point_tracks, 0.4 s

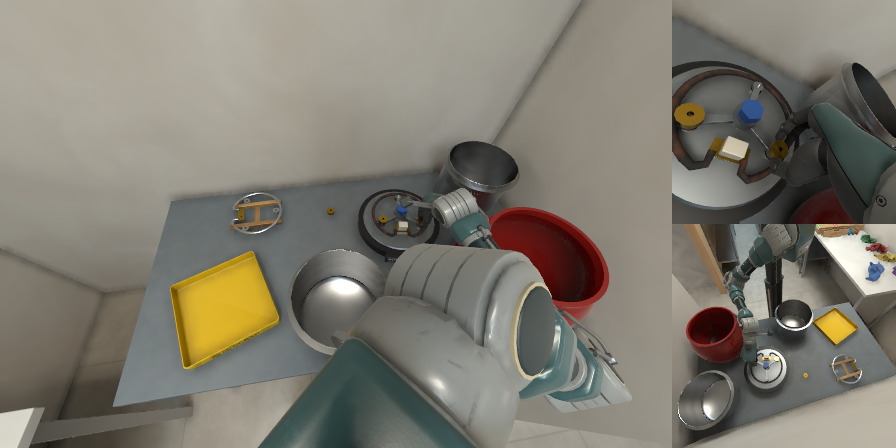R 270 -12 768, 1 56 83, 21 -81 55, 24, tips 16 28 124, 24 68 125, 6 68 125, -10 42 57, -22 40 52. Base. Head -48 56. Camera 734, 0 -56 -83
0: (435.1, 193.3, 0.668)
1: (422.3, 224.8, 0.756)
2: (422.6, 213.3, 0.780)
3: (0.016, 0.028, 0.124)
4: (0.024, 0.068, 0.125)
5: (0.006, 0.068, 0.125)
6: (-0.010, 0.042, 0.057)
7: (-0.022, 0.040, 0.052)
base: (0.000, 0.000, 0.000)
head: (-0.838, 0.976)

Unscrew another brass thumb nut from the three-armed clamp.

0: (434.1, 193.2, 0.668)
1: (416.0, 221.7, 0.762)
2: (426.9, 216.1, 0.773)
3: (0.015, 0.031, 0.124)
4: (0.023, 0.067, 0.125)
5: (0.006, 0.065, 0.125)
6: (-0.010, 0.040, 0.066)
7: (-0.021, 0.039, 0.060)
head: (-0.837, 0.976)
